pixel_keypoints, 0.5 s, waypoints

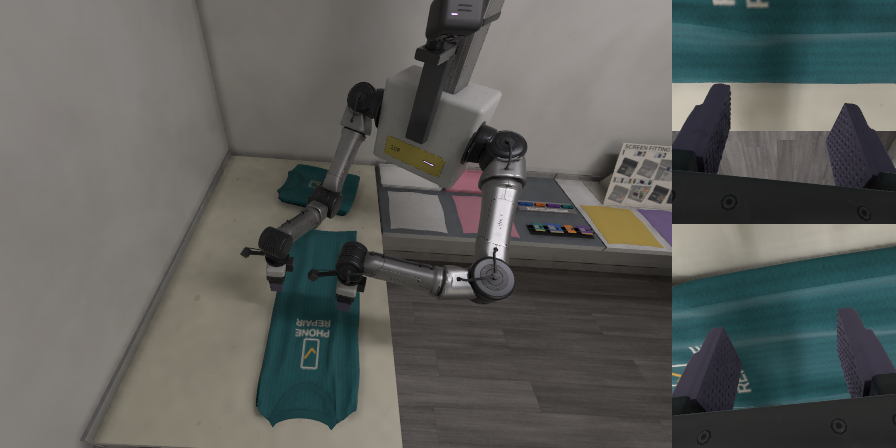R -183 171 960, -9 69 72, 2 -72 70, 70. L 30 211 889, -6 69 72, 22 -70 69, 70. Base. Camera 935, 7 -69 -72

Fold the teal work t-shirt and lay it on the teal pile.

R440544504440596505446561504 L513570500 B500500500
